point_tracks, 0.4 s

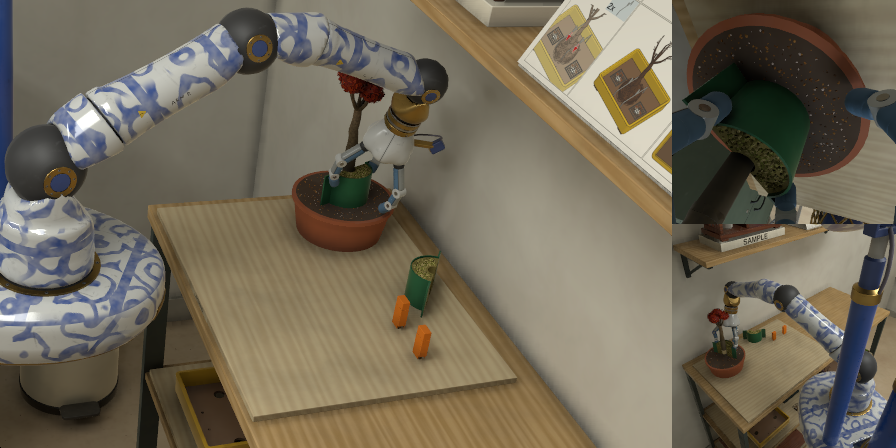R 51 -72 1979, -37 63 68, -30 61 -73, 91, tips 0 -50 147, 48 28 147, -47 29 147. Base. Camera 1071, 14 -85 -51
0: (391.4, 135.9, 1.897)
1: (372.6, 164.0, 2.020)
2: (354.6, 200.9, 1.939)
3: (0.000, -0.050, 0.147)
4: (0.048, 0.028, 0.147)
5: (-0.047, 0.029, 0.147)
base: (0.000, 0.000, 0.000)

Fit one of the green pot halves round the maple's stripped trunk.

0: (393.6, 135.4, 1.893)
1: (374.9, 162.8, 2.018)
2: (356.4, 201.5, 1.933)
3: (0.000, -0.052, 0.147)
4: (0.050, 0.029, 0.147)
5: (-0.050, 0.031, 0.147)
